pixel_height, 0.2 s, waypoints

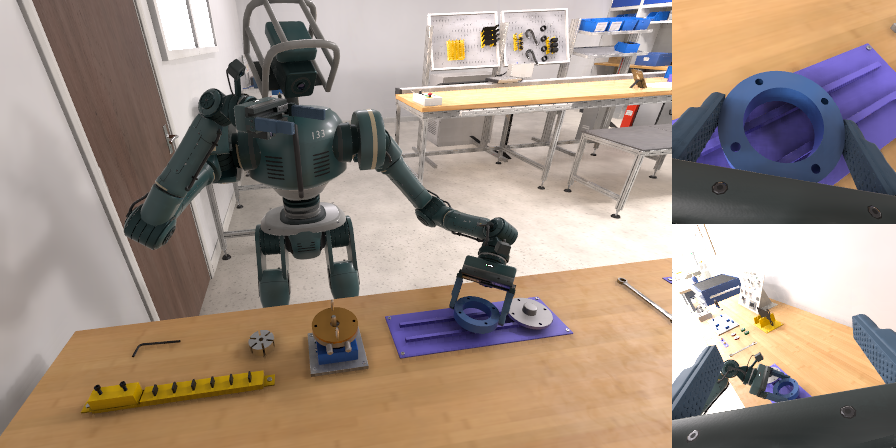R -65 135 650, 90 7 -42, -42 0 -91, 110. L 298 560 576, -44 57 -70, -85 0 53, 95. Base. Camera 604, -2 48 87, 100 4 0

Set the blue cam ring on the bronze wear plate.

R303119469500500500500 L466300079499500500490 B500500500
